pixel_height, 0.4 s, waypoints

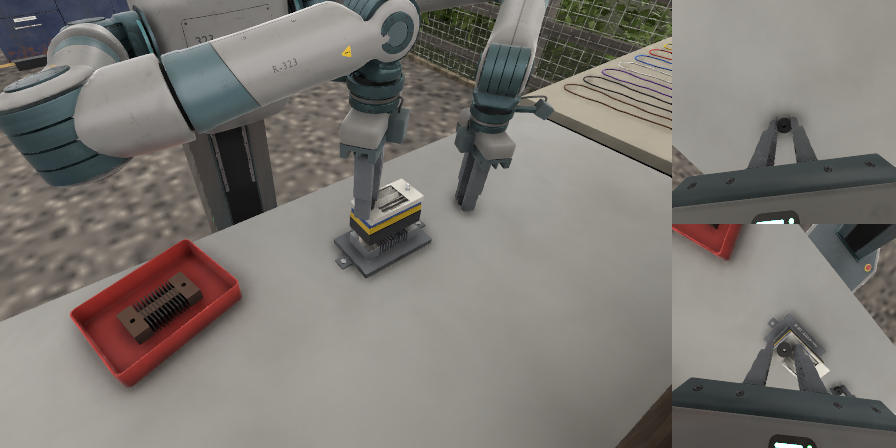R 45 389 450, 0 100 0, 34 0 94, 37. L 256 496 579, 0 100 0, 13 0 -99, 25. Base. Camera 512, -1 70 72, 100 1 0

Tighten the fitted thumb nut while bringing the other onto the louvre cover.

R366201122500573500476 L464198015500500500488
